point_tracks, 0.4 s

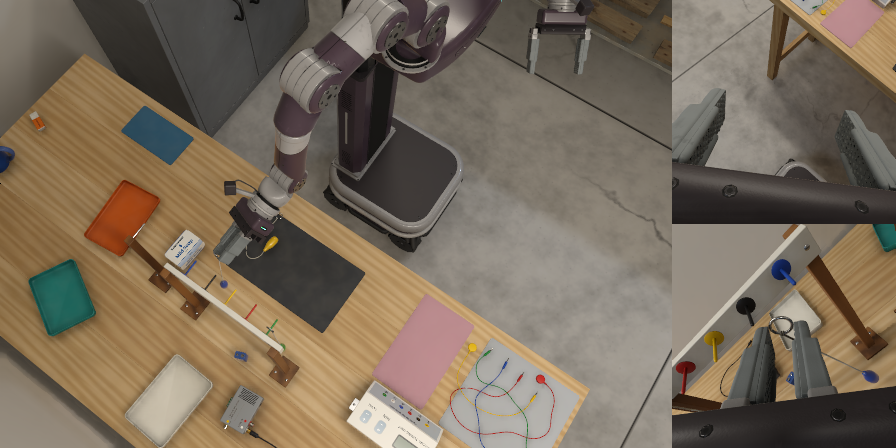R -243 65 1323, -64 76 14, -49 -54 68, 19. L 485 -346 1357, -1 93 38, -100 -2 2, 94. Base. Camera 1554, -1 -34 -94
0: (257.2, 210.9, 1.306)
1: (226.1, 258.2, 1.310)
2: (219.5, 247.8, 1.337)
10: (561.7, 9.7, 1.312)
11: (527.8, 66.6, 1.358)
12: (579.6, 67.2, 1.356)
base: (0.000, 0.000, 0.000)

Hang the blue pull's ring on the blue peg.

0: (243.7, 211.9, 1.313)
1: (211.0, 257.2, 1.320)
2: (204.9, 247.3, 1.341)
10: (561.6, 9.6, 1.312)
11: (527.8, 66.6, 1.358)
12: (579.5, 67.1, 1.356)
